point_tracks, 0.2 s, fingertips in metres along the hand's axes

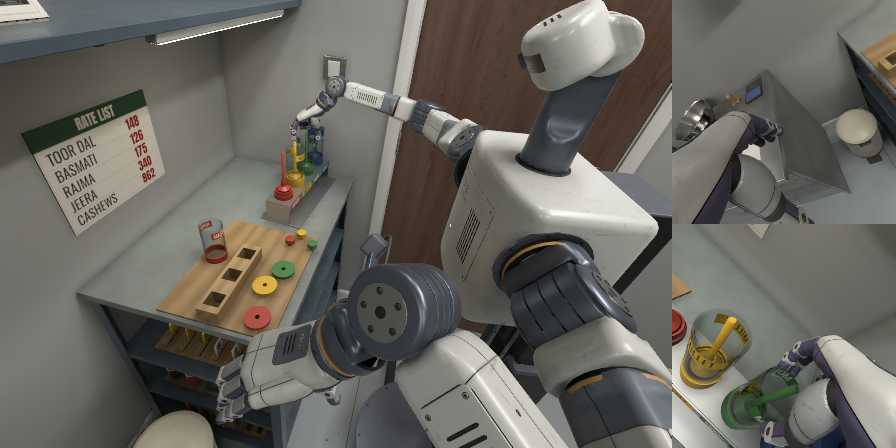R -111 -316 1240, -6 79 61, -99 -11 4, 60, tips 15 9 125, 24 85 126, 6 84 125, -10 41 62, -21 40 56. L -61 200 397, -7 79 61, 99 11 -2, 96, tips 15 12 123, 21 -106 124, 4 -106 125, -13 -107 122, -28 -104 102. Base. Camera 1589, 7 -79 -61
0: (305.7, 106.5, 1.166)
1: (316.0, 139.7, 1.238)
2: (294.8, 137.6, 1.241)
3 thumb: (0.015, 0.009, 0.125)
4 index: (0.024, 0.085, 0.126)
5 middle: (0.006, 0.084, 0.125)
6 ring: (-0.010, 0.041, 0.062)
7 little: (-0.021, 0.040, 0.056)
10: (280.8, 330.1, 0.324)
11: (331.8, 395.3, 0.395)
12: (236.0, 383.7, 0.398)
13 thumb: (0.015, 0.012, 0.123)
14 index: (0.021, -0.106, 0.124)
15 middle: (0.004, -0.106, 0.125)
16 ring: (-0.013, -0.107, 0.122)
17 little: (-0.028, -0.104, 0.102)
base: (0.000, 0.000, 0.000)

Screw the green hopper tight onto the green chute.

0: (305.5, 106.5, 1.166)
1: (312.7, 140.8, 1.228)
2: (297.8, 136.6, 1.250)
3 thumb: (0.016, 0.027, 0.123)
4 index: (0.023, 0.075, 0.125)
5 middle: (0.006, 0.074, 0.124)
6 ring: (-0.010, 0.041, 0.059)
7 little: (-0.021, 0.040, 0.054)
10: (280.1, 330.6, 0.324)
11: (331.2, 395.7, 0.395)
12: (235.3, 384.1, 0.398)
